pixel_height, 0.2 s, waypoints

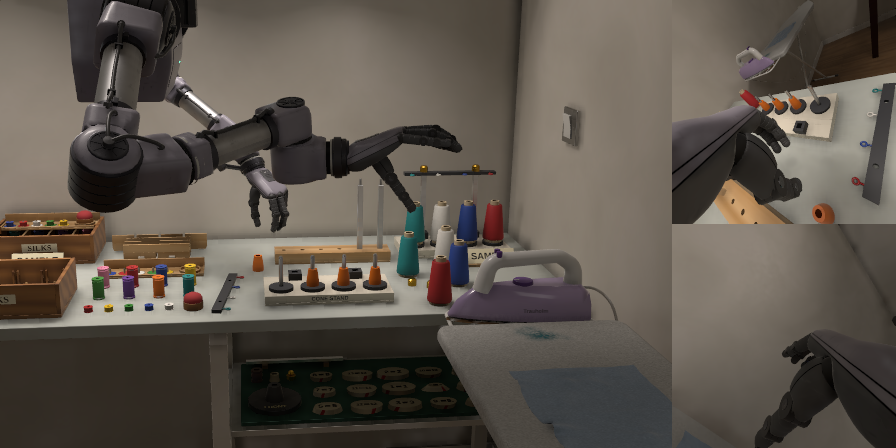R 154 285 1344, 82 57 -10, 58 -81 10, 96, tips 15 -12 123, 26 105 124, 5 106 125, -16 106 122, -40 102 103. L -171 566 2074, 0 100 0, -78 0 63, 46, tips 15 -16 124, 23 -77 125, 5 -77 125, -11 -40 66, -27 -38 59. Base. Camera 704, 0 26 96, 100 -1 0

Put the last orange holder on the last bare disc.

R430175419500500500500t500500500i500500500r500500500 L259231107500500500501t500501500i500500500r500500500l500500500
